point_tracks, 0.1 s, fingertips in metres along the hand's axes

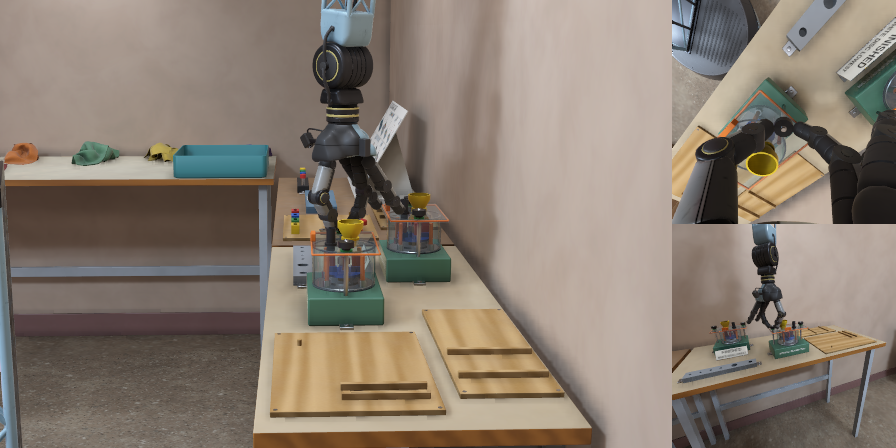R 12 -10 1742, 0 98 20, 73 -13 67, 25, tips 0 -26 177, 30 121 160, 0 22 178, -30 120 161. Camera 484, 0 -98 -20
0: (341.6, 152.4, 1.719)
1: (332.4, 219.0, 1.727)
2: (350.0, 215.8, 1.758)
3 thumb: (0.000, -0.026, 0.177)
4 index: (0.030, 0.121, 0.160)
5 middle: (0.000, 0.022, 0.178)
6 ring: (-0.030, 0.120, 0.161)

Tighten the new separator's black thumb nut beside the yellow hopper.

0: (341.6, 153.6, 1.719)
1: (335.8, 219.5, 1.735)
2: (346.9, 217.7, 1.751)
3 thumb: (0.000, -0.004, 0.168)
4 index: (0.030, 0.117, 0.163)
5 middle: (0.000, -0.009, 0.163)
6 ring: (-0.030, 0.117, 0.164)
